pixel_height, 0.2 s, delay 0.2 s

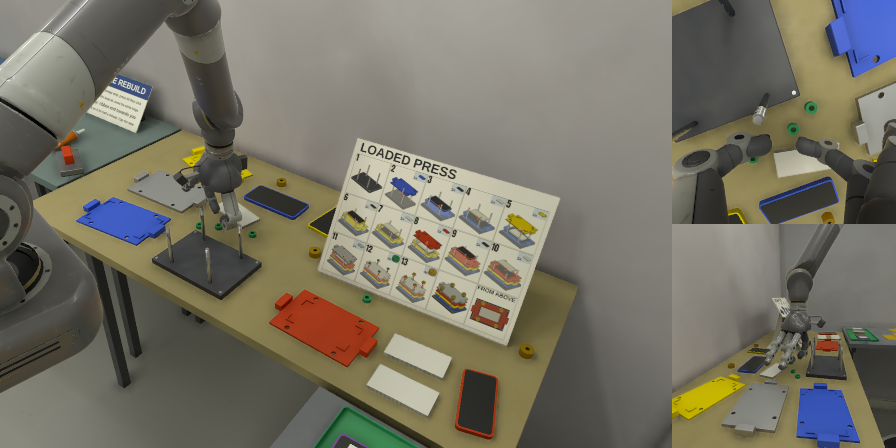R -219 747 1042, -5 100 6, -57 -8 82, 28, tips 0 -27 158, 30 125 157, 0 25 160, -30 125 157. Base. Camera 794, 4 58 81, 100 -7 0

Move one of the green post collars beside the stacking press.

R219218038501500500499t500500500i500500500m500500500r500500500
